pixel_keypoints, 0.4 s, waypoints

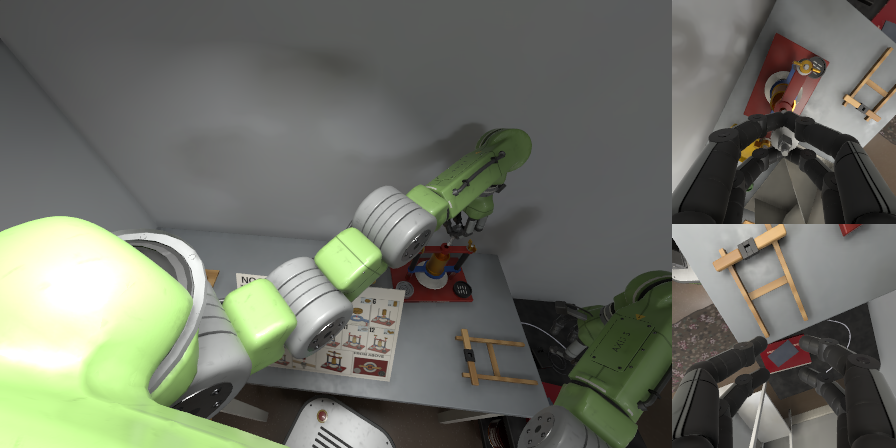R 542 284 618, 0 64 77, 48 -67 56, 31, tips 18 -24 147, 18 23 147, -18 23 147, -18 -23 146. L 328 14 706, 1 64 77, 42 70 -58, 0, tips 20 4 145, 18 -6 145, -18 -5 145, -18 6 145. Base. Head 28 50. Camera 847, 0 -64 -77

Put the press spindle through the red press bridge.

R765652500726694497726660503t500500500i500501500m500500500r500500500 L636459500t499485492i500523487m500522488r500477487 B500500500 E499500
